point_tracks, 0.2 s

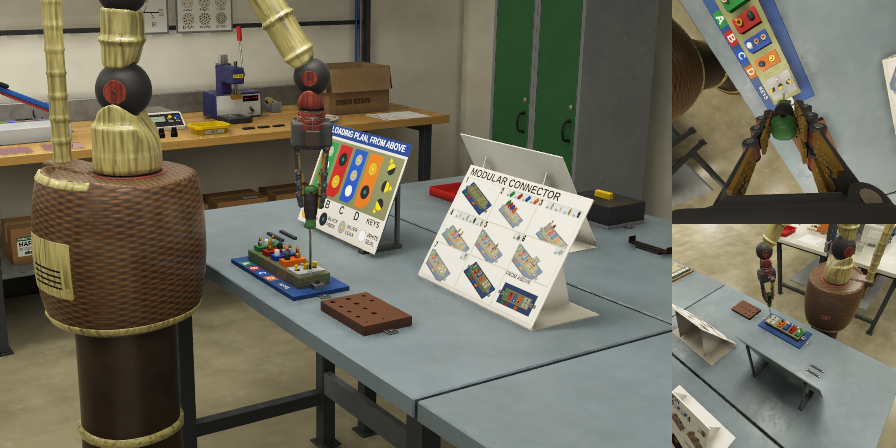R -58 -60 2167, -2 97 26, 99 -1 10, 31. Base. Camera 725, 0 -97 -26
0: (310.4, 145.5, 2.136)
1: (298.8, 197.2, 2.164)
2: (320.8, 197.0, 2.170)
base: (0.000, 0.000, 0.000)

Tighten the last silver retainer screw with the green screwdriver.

0: (310.1, 141.1, 2.133)
1: (305.6, 192.9, 2.163)
2: (314.3, 192.7, 2.166)
